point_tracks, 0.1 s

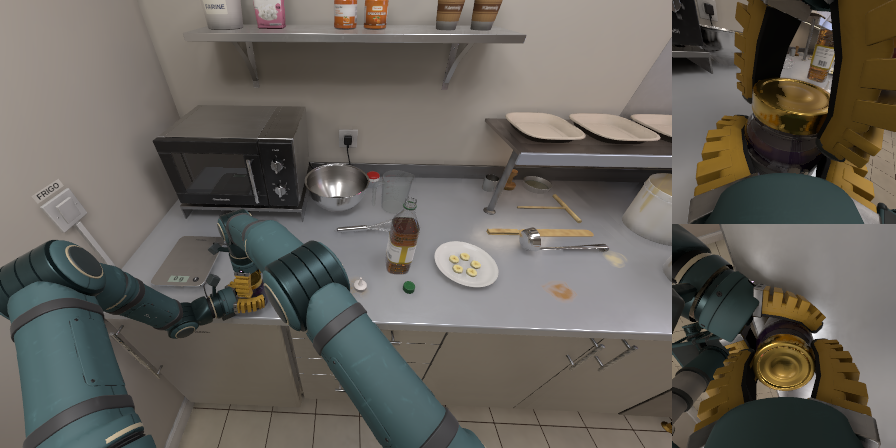R -236 158 764, -2 78 62, 9 -62 78, 56. L -231 188 795, 80 -27 53, 58 53 -62, 65. Camera 713, 0 -76 -65
0: (241.9, 248.8, 0.689)
1: (245.2, 291.2, 0.735)
2: (254.3, 269.9, 0.794)
10: (211.7, 306.2, 0.731)
11: (261.2, 298.4, 0.768)
12: (249.2, 278.5, 0.821)

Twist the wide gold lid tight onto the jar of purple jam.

0: (242.5, 250.8, 0.695)
1: (246.8, 289.3, 0.749)
2: (254.1, 274.8, 0.790)
10: (212.7, 306.2, 0.731)
11: (260.3, 295.2, 0.776)
12: (251.3, 280.9, 0.814)
